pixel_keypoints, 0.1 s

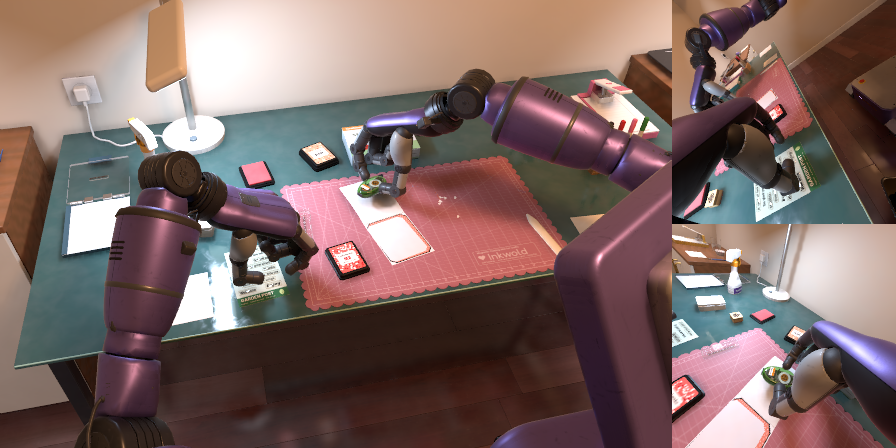R 91 -95 1450, -25 83 49, -64 -52 56, 22, tips 29 47 196, 29 112 198, 11 79 110, -18 75 98, -38 73 89. L -130 111 1263, 4 73 69, -94 25 -22, 24, tips 29 -47 196, 29 -118 197, 11 -76 130, -17 -70 116, -37 -69 104. Camera 967, -1 -73 -68

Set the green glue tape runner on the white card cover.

R548385508538454511530445505t500508498i501492497m500500500r500501499l501500500 L432515500427580499450571500t500500500i500500500m500500500r500500500l500500500
